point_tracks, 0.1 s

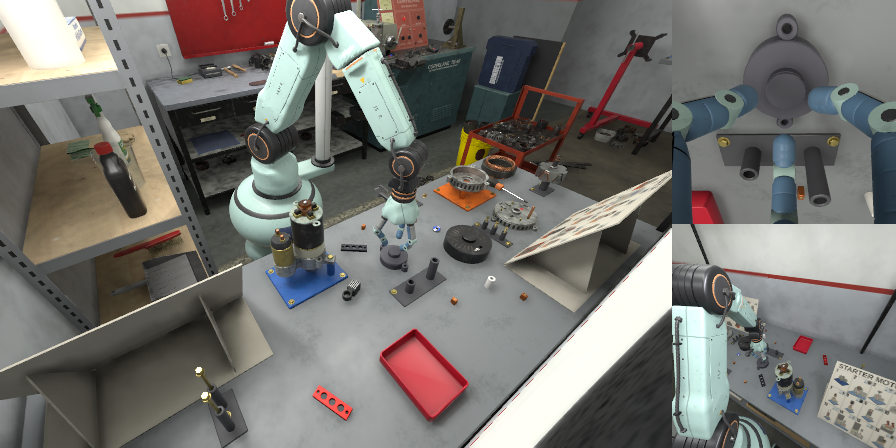R 168 47 838, 1 76 64, 100 -5 4, 39, tips 0 -29 146, 23 14 147, -23 13 146. Base. Camera 658, -1 -76 -65
0: (400.4, 205.3, 0.760)
1: (384.5, 240.3, 0.836)
2: (405.4, 239.1, 0.839)
3: (0.000, -0.029, 0.146)
4: (0.023, 0.014, 0.147)
5: (-0.023, 0.013, 0.146)
base: (0.000, 0.000, 0.000)

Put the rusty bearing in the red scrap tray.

0: (396.4, 190.8, 0.727)
1: (379.7, 228.7, 0.803)
2: (402.4, 227.4, 0.806)
4: (0.025, 0.015, 0.147)
5: (-0.025, 0.014, 0.146)
